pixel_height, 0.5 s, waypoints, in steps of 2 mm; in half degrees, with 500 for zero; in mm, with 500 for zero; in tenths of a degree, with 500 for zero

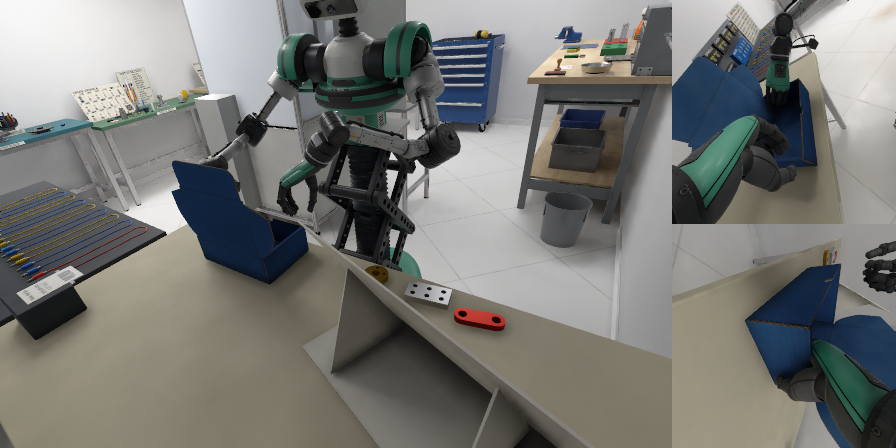R -402 501 816, -48 71 -51, 82 15 -55, 6, tips 18 49 123, 21 71 125, 4 69 126, -13 67 121, -28 68 109. L -128 397 764, -1 100 -3, 99 0 -17, 23, tips 15 -28 125, 21 -66 125, 4 -66 125, -13 -66 121, -28 -69 109. Base. Camera 1333, -6 51 86, 99 11 0

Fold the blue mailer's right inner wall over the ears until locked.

R208242416499498500495t499508497i500498500m501493498r501499499l500500500 L311207472504472499501t500500500i500499501m500500500r500500500l500500500
